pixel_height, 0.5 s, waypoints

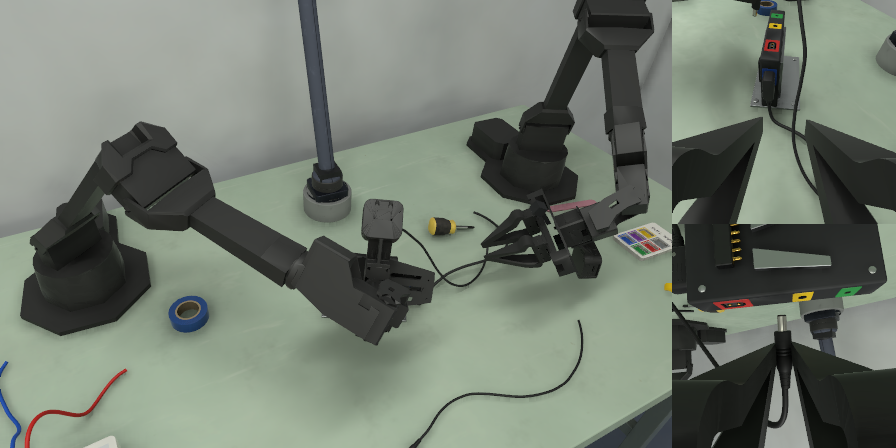R 56 509 527, 4 45 89, -100 -5 7, 9. L 244 522 566, -85 52 5, 5 -2 100, 26. Camera 646, 0 64 77, 100 -1 0

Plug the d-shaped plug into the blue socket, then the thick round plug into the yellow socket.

R361245146521500493491 L490250123499500501500
